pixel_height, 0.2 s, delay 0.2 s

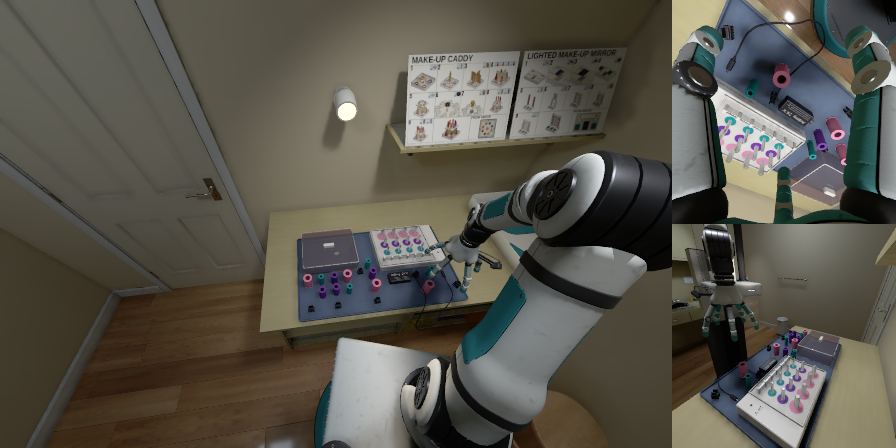R 409 705 409, 0 100 0, -99 0 16, 158, tips 0 -90 147, 85 -28 147, 53 73 147, -53 73 147, -85 -28 147. Base. Camera 953, 0 76 65, 100 0 0

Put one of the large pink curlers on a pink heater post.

R445270210500500500500
